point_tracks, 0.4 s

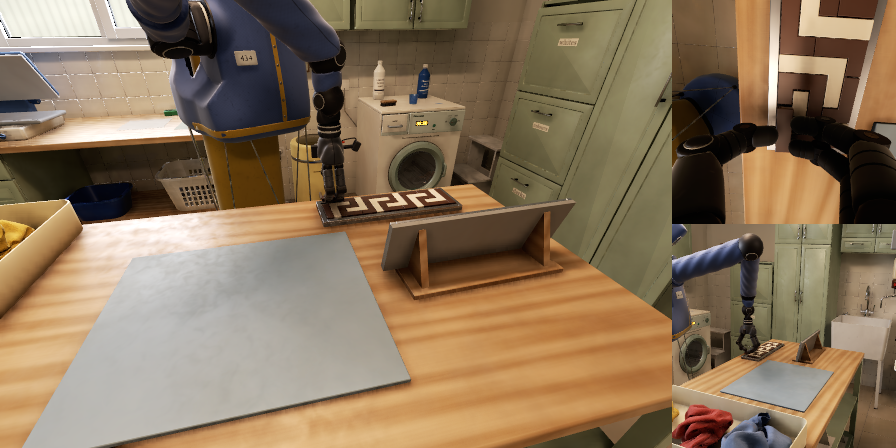R -13 -79 888, 2 85 52, 21 51 -84, 12, tips 0 -18 158, 15 17 160, -15 17 160. Camera 430, -1 -86 -52
0: (329.1, 155.3, 0.825)
1: (329.3, 193.2, 0.901)
2: (331.5, 198.0, 0.874)
3: (0.000, -0.018, 0.158)
4: (0.015, 0.017, 0.160)
5: (-0.015, 0.017, 0.160)

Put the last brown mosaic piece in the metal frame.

0: (329.2, 156.0, 0.827)
1: (329.4, 194.7, 0.898)
2: (330.8, 197.7, 0.881)
3: (0.000, -0.014, 0.156)
4: (0.015, 0.014, 0.158)
5: (-0.015, 0.014, 0.158)
